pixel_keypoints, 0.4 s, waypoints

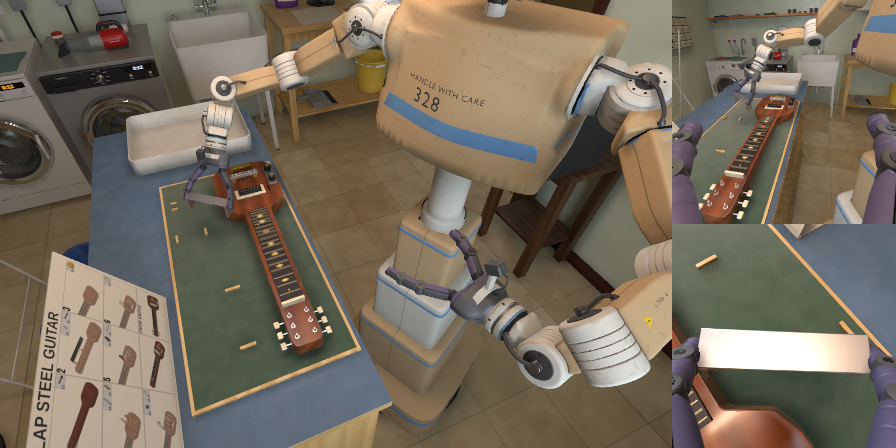R -367 -70 1115, -17 98 12, -96 -19 20, 124, tips 0 -70 147, 0 70 147. L 156 52 671, -57 -54 63, 82 -41 39, 126, tips 0 75 146, 0 -74 147. Base. Camera 888, -1 -70 -71

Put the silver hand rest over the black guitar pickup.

R378400500393468501352455499t500523504i500460505 L645610500618517500557571500 B570566379
